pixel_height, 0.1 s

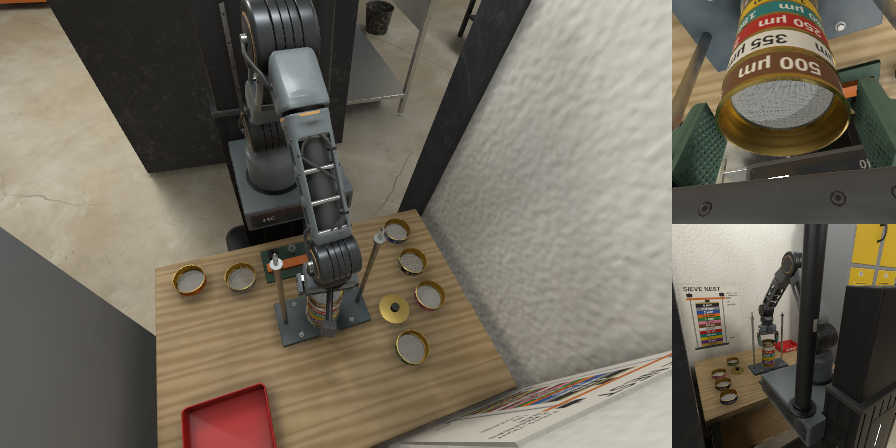R 27 636 277, -4 99 16, -98 0 -19, 94. Base. Camera 807, 6 82 57, 100 -8 0

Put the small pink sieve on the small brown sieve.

R325280193500500500500
